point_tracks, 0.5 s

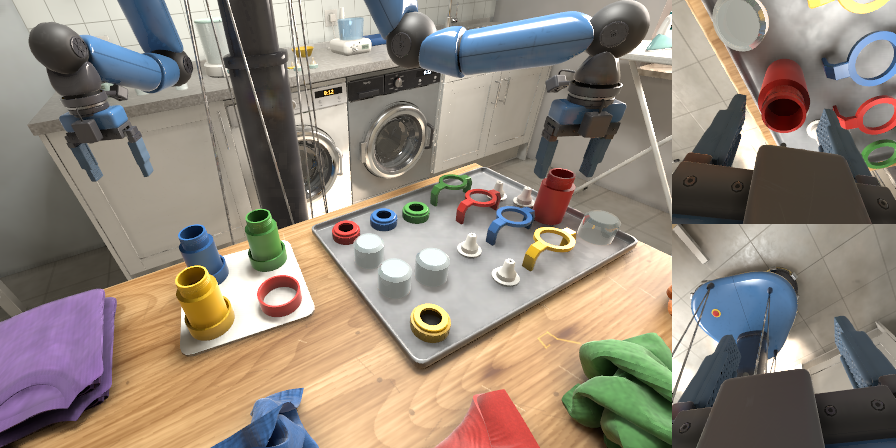R -438 -108 675, 7 81 58, -100 10 -1, 94. L 424 -102 616, 7 81 58, -100 2 9, 71. Base. Camera 423, -7 -81 -58
0: (90.3, 110.9, 0.605)
1: (148.0, 167.5, 0.676)
2: (91.7, 172.8, 0.674)
10: (587.3, 102.0, 0.545)
11: (537.3, 168.8, 0.620)
12: (589.4, 167.1, 0.611)
base: (0.000, 0.000, 0.000)

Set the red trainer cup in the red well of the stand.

0: (90.1, 110.8, 0.604)
1: (147.8, 167.5, 0.675)
2: (91.6, 172.8, 0.674)
10: (577.5, 128.8, 0.572)
11: (530.6, 189.8, 0.646)
12: (580.4, 188.5, 0.638)
